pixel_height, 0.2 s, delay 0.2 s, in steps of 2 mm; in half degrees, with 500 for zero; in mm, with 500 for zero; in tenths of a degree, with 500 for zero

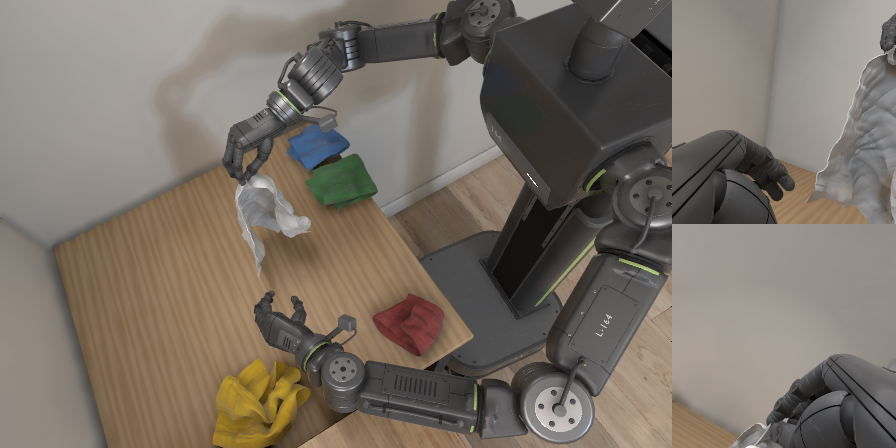R -206 621 441, -33 83 -45, -79 -50 -36, 0, tips 12 40 102, 18 46 105, 2 47 104, -11 42 102, -23 43 92. L -166 784 284, -15 55 82, 94 33 -5, 30, tips 13 -18 105, 17 -60 105, 3 -61 105, -11 -61 102, -23 -63 92. Base. Camera 1802, -8 87 48, 100 9 0

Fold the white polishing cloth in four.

R245176591t506526483i498481491m501491496r500500500l500500500 L263293511510488477501t500500500i500500500m500501499r500500500l500500500 B500500500
